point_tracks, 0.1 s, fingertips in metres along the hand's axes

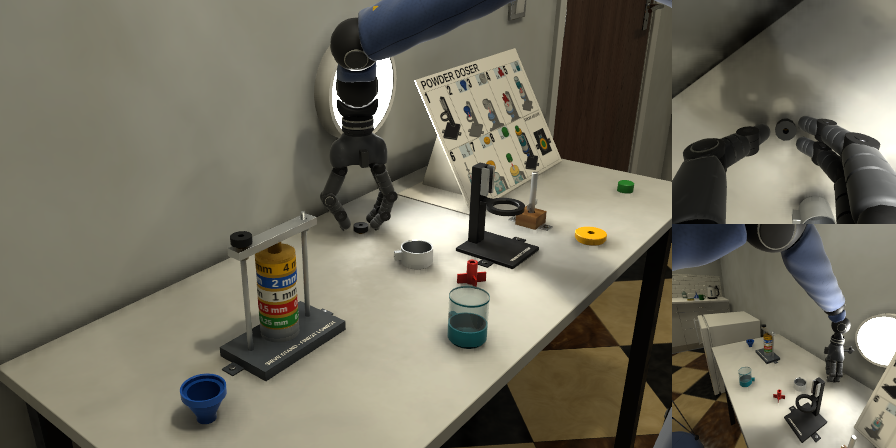R 47 -12 1423, 3 91 40, 97 -12 19, 35, tips 0 -30 176, 15 28 178, -15 28 178. Base. Camera 604, -2 -91 -41
0: (357.5, 159.5, 1.374)
1: (345.1, 218.7, 1.418)
2: (372.0, 215.5, 1.428)
3 thumb: (0.000, -0.030, 0.176)
4 index: (0.015, 0.028, 0.178)
5 middle: (-0.015, 0.028, 0.178)
base: (0.000, 0.000, 0.000)

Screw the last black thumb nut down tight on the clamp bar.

0: (357.5, 163.7, 1.378)
1: (348.5, 222.2, 1.422)
2: (368.3, 219.9, 1.430)
3 thumb: (0.000, -0.020, 0.176)
4 index: (0.015, 0.023, 0.178)
5 middle: (-0.015, 0.023, 0.178)
